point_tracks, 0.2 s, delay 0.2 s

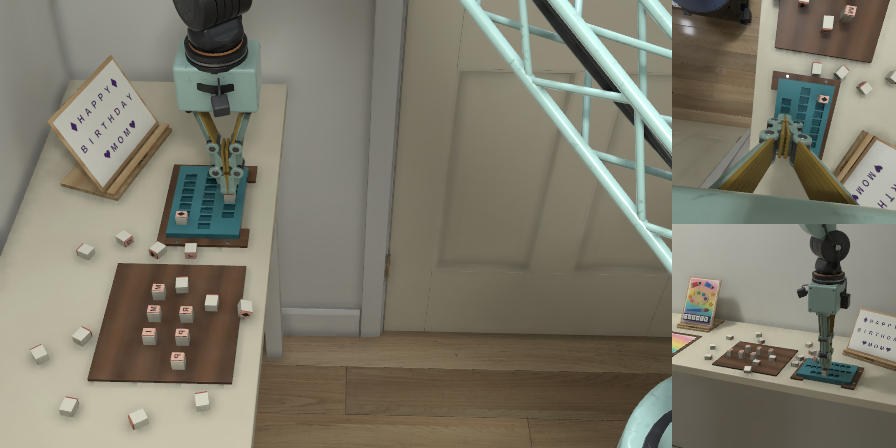R -174 -74 1463, -2 71 70, -100 -2 0, 0. Base. Camera 1035, 1 -71 -70
0: (222.0, 118.5, 1.379)
1: (233.5, 177.3, 1.463)
2: (221.2, 177.0, 1.463)
base: (0.000, 0.000, 0.000)

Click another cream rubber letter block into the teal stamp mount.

0: (222.8, 126.7, 1.390)
1: (234.2, 184.6, 1.474)
2: (222.0, 184.3, 1.474)
